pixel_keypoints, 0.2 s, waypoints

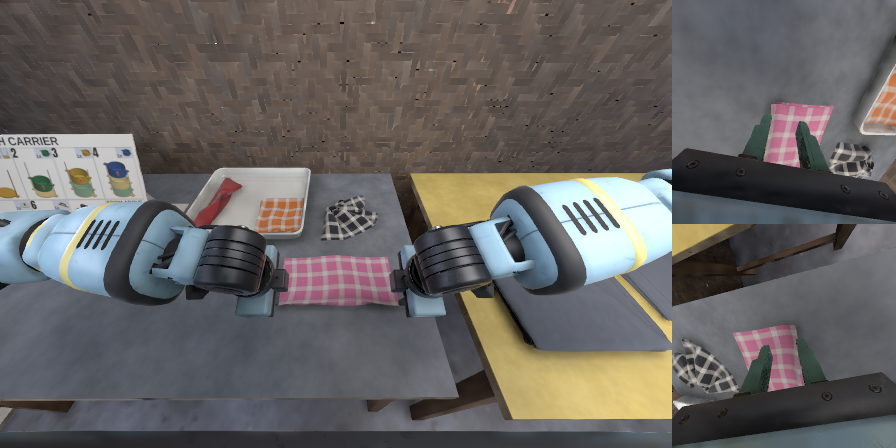R 139 138 462, -1 44 90, 1 90 -44, 33. L -128 138 462, -1 44 90, -1 -90 44, 33. Base. Head 0 46. Camera 1306, 0 -70 -72

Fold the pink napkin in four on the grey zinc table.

R585576499564579499566618498 L420569513442574508437612507
